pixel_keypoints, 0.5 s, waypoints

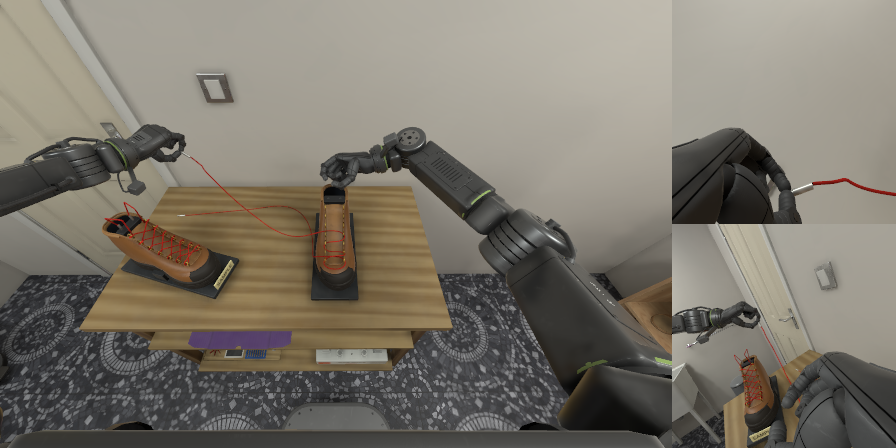R -19 -92 573, -65 76 -8, -70 -55 46, 7, tips 15 26 91, 15 53 92, 5 37 62, -8 33 55, -18 32 50. L -380 -180 613, 12 0 99, -51 86 6, 0, tips 14 -32 90, 16 -44 92, 6 -38 54, -9 -35 49, -18 -34 44. Base. Head 0 50. Camera 715, 0 -64 -77

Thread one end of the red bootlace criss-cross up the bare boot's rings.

R524382501496444498486434504t500500500i500500500m500500500r500500500l500500500 L377386465391409469399398473t500496498i501504498m500500500r500500500l500500500 E500500
